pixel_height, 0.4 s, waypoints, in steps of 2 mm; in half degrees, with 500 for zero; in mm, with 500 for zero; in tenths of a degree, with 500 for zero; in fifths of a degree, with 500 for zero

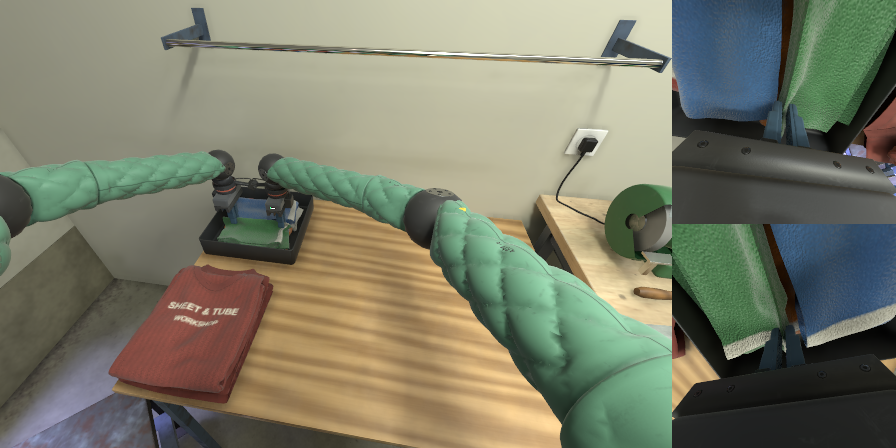R -179 682 771, 0 100 0, 15 0 99, 7. L -341 682 790, 1 100 0, -14 0 -99, 8. Base. Head 0 41. Camera 1532, 0 67 75, 100 0 0

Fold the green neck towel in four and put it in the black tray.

R281221425500500500499 L234217425500500500497 B500500500 E501500
